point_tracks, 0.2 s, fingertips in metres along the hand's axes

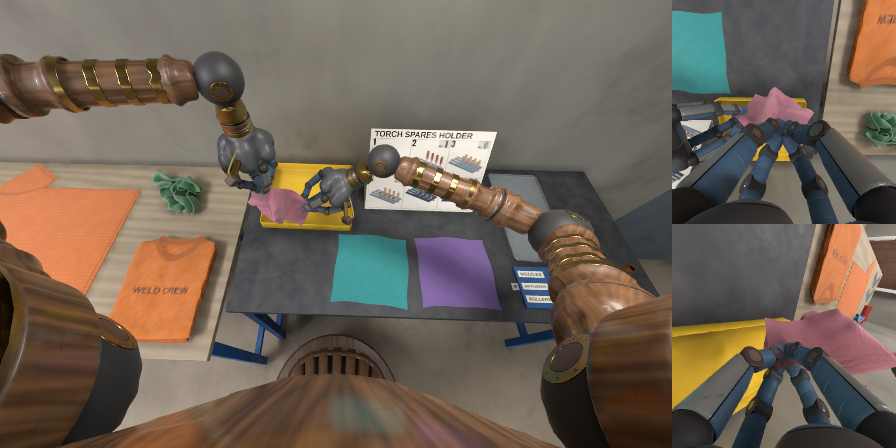R -86 -61 809, -72 34 60, -56 -80 -22, 2, tips 0 -9 181, 10 -1 182, 0 12 179, -10 4 183. L -200 -103 685, 0 52 86, -73 59 -35, 2, tips 0 9 180, 11 1 182, -1 -13 181, -12 -4 179. Base. Camera 847, 0 -51 -86
0: (335.3, 187.7, 0.737)
1: (309.7, 206.5, 0.812)
2: (305.7, 200.8, 0.807)
3 thumb: (0.000, -0.009, 0.181)
4 index: (0.010, -0.001, 0.182)
5 middle: (0.000, 0.012, 0.179)
6 ring: (-0.010, 0.004, 0.183)
10: (246.5, 150.1, 0.582)
11: (256.3, 186.7, 0.681)
12: (263.3, 182.2, 0.689)
13 thumb: (0.000, 0.009, 0.180)
14 index: (0.011, 0.001, 0.182)
15 middle: (-0.001, -0.013, 0.181)
16 ring: (-0.012, -0.004, 0.179)
base: (0.000, 0.000, 0.000)

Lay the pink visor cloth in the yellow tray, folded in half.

0: (335.4, 181.7, 0.725)
1: (313.3, 202.5, 0.809)
2: (309.3, 197.5, 0.806)
3 thumb: (0.000, 0.025, 0.156)
4 index: (-0.035, 0.000, 0.143)
5 middle: (0.000, -0.030, 0.146)
6 ring: (0.040, 0.000, 0.144)
10: (246.7, 149.0, 0.596)
11: (256.7, 184.6, 0.695)
12: (262.8, 180.7, 0.702)
13 thumb: (0.000, -0.006, 0.171)
14 index: (-0.016, 0.000, 0.166)
15 middle: (0.000, 0.011, 0.166)
16 ring: (0.009, 0.000, 0.167)
